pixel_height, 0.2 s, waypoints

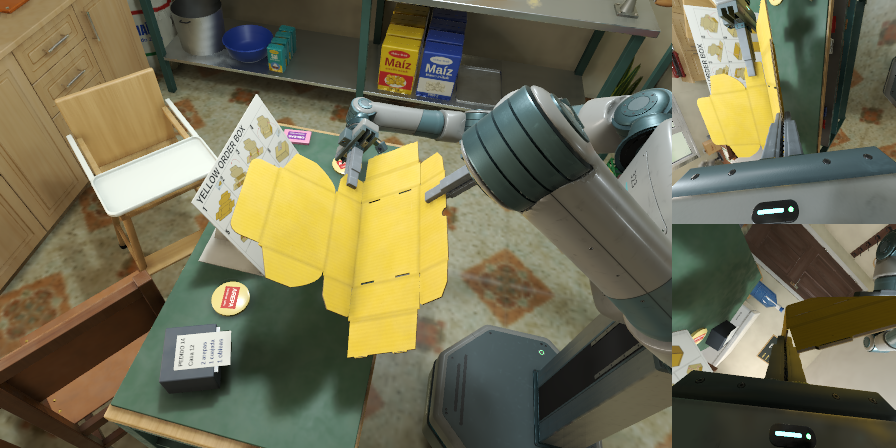R 51 768 715, -13 0 -99, 51 -86 -7, 2. L 211 678 599, -61 79 7, 78 61 -10, 3. Base. Camera 1004, 2 79 61, 100 -2 0

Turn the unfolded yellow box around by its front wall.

R356180249508499555498 L432196327499500500498 B500501500
